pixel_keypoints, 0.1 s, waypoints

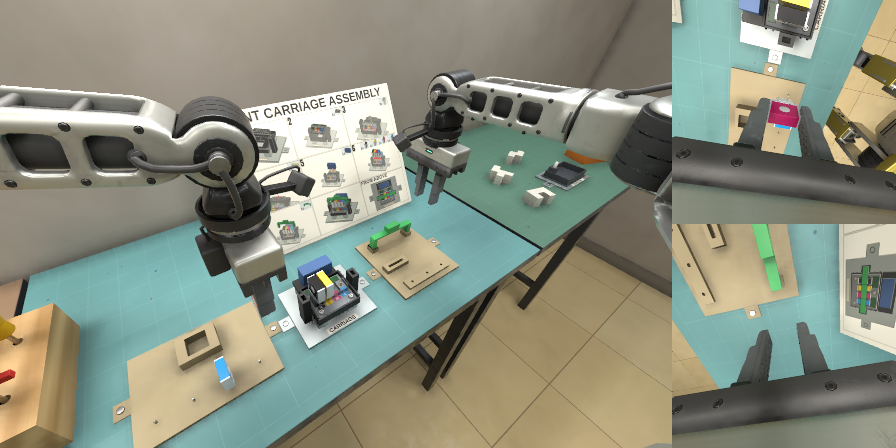R 196 -65 611, 0 77 64, -55 -54 64, 30. L -100 92 370, 0 77 64, 54 54 -64, 33. Base. Camera 448, 0 -76 -65

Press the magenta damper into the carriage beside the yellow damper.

R601375500 L447463570461576588455561529 B501500500
